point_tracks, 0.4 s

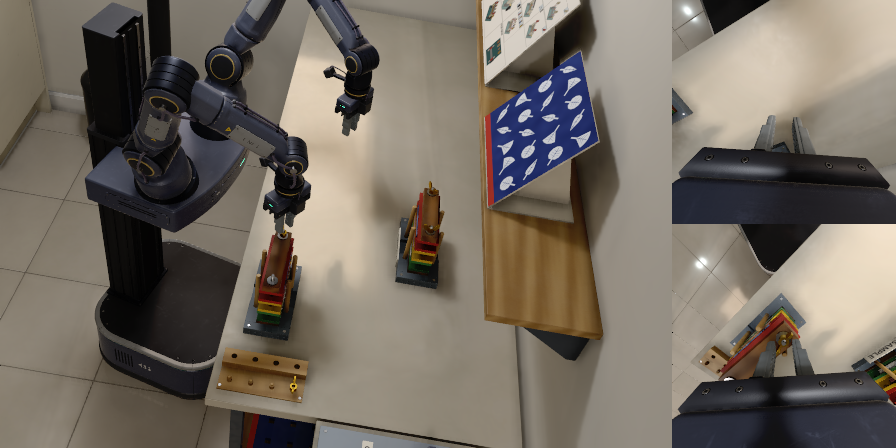R -125 2 1804, -13 67 73, 68 -47 56, 23. L 38 -263 2044, -13 68 72, 59 -53 60, 24. Base. Camera 1535, 13 -68 -72
0: (287.4, 188.6, 1.717)
1: (276.7, 227.9, 1.792)
2: (289.7, 219.5, 1.816)
10: (355.0, 91.9, 1.957)
11: (353.3, 123.6, 2.057)
12: (344.0, 130.8, 2.030)
base: (0.000, 0.000, 0.000)

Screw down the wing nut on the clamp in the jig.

0: (287.5, 188.7, 1.717)
1: (284.3, 229.6, 1.792)
2: (282.4, 217.9, 1.817)
10: (354.9, 91.9, 1.957)
11: (353.2, 123.5, 2.057)
12: (344.0, 130.8, 2.030)
